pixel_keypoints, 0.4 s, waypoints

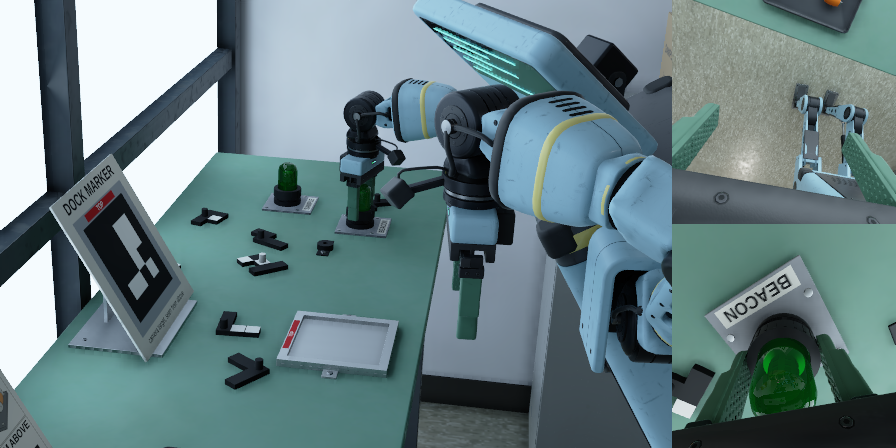R 50 -30 2262, -4 92 38, -45 32 -83, 57. L 141 87 1221, -3 93 37, 6 -37 93, 110. Base. Camera 849, 3 -93 -37

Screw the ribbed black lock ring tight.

R526393500539475489507477511 L635463500 B500500500
